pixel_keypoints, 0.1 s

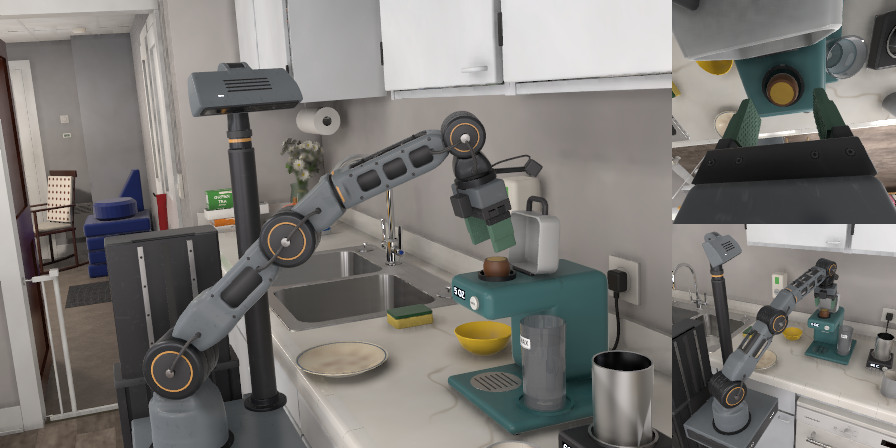R 267 24 1250, 31 92 24, 30 15 -94, 66. Camera 550, -7 -98 -18

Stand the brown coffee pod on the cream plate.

R635422500642514500667526500
